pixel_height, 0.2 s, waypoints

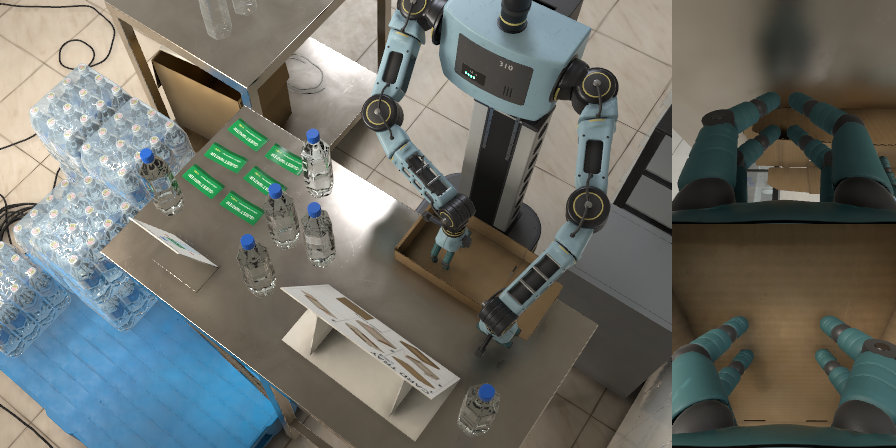R 212 1823 878, 0 100 0, 60 0 80, 64, tips 19 -40 131, 19 40 131, -19 40 131, -19 -40 131. L 314 1787 639, 16 97 19, -79 1 61, 6, tips 19 12 131, 19 -11 131, -19 -11 131, -19 11 131. Base. Camera 1840, -4 88 47, 100 5 0

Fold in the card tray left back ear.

R448252007501500500501t500500500i500501500m500499501r500499500 L509315047500500501499t500500500i500500500m500500500r500500500 B500500500
